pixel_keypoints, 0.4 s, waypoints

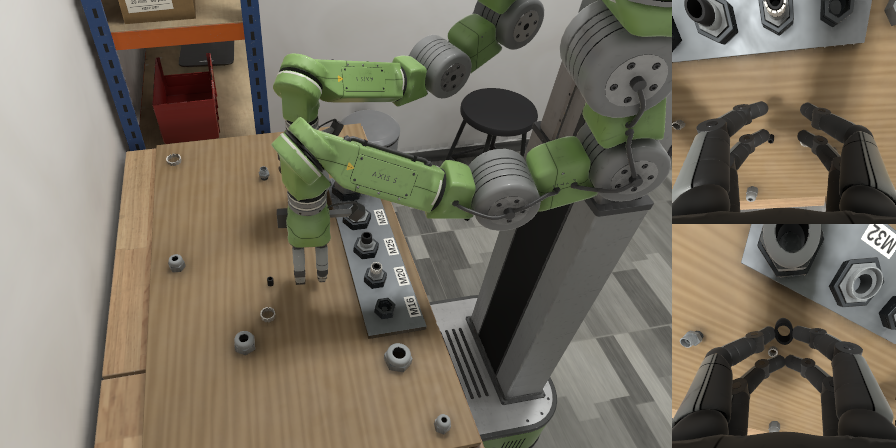R -64 -67 1110, -2 69 72, 62 57 -54, 17, tips 19 -16 146, 18 17 146, -18 8 143, -18 -6 143. L -44 71 957, 0 69 72, 8 72 -69, 35, tips 18 25 146, 18 -26 146, -18 -25 146, -18 25 146. Base. Camera 832, 1 -69 -72

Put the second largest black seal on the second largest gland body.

R509390466503459464512467473t500508498i500488497m500497500r500503499 L434487483439582481439541486t500500500i500500500m500500500r500500500 B500500500
